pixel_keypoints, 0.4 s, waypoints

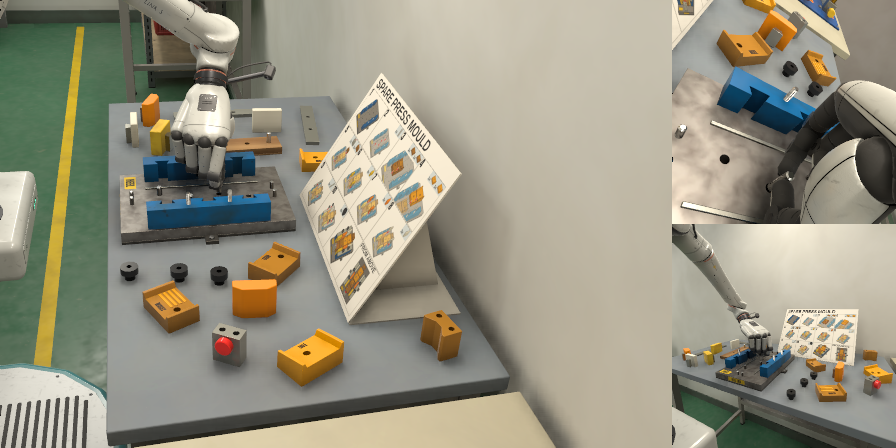R -235 -74 1459, -7 89 45, 0 45 -89, 0, tips 24 52 154, 26 78 156, 9 64 89, -14 60 80, -31 59 73. Base. Camera 750, 6 -85 -52

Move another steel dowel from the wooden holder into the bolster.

R380359500t501506497i501493497m500499500l501500500 B499500500
